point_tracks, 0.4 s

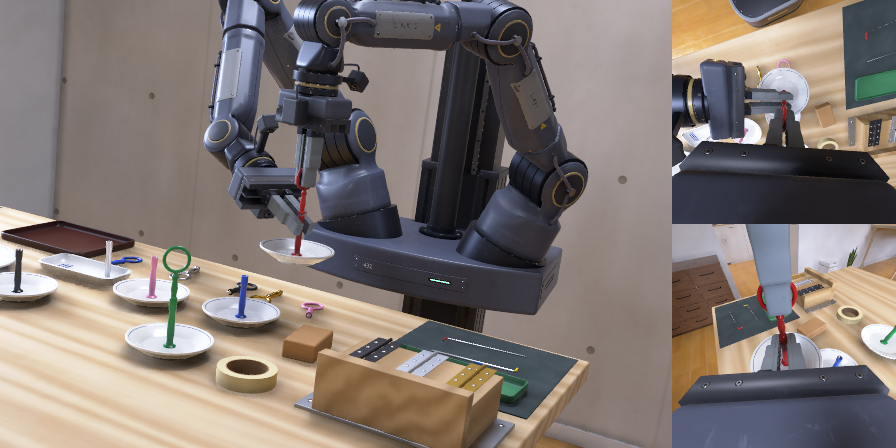R -51 2 1346, 52 59 -62, -78 3 -63, 9. L -44 -66 1332, -12 97 20, 66 23 -71, 4. Camera 1223, 12 -97 -21
0: (260.6, 178.4, 1.420)
1: (307.6, 223.9, 1.355)
2: (291.7, 224.6, 1.337)
10: (314.6, 93.7, 1.309)
11: (310.0, 178.7, 1.324)
12: (299.4, 175.4, 1.341)

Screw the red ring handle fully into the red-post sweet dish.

0: (260.5, 178.0, 1.420)
1: (305.1, 223.6, 1.352)
2: (294.0, 224.1, 1.339)
10: (314.6, 94.3, 1.309)
11: (303.5, 178.6, 1.323)
12: (306.4, 176.7, 1.343)
